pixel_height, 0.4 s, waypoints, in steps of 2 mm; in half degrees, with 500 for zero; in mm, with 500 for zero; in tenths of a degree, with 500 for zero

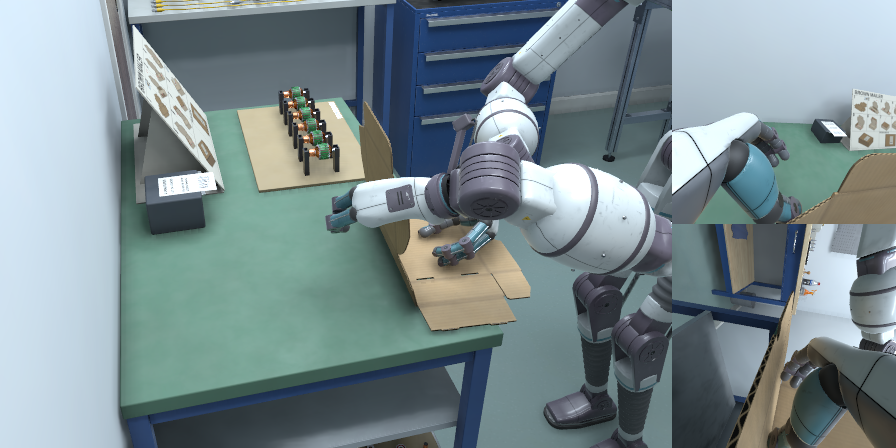R 192 756 1087, -89 39 -23, 20 -12 -97, 75, tips 18 11 154, 32 107 155, 9 105 155. L 49 596 936, -18 71 68, 97 1 24, 59, tips 22 -19 154, 34 -98 155, 9 -99 154. Base. Camera 1656, 0 55 84, 100 0 0

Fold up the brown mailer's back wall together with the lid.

R435243448501500500502t503499500i501500500m500502500 L427208527478499497502t501501500i500500500m500501500 B500500500
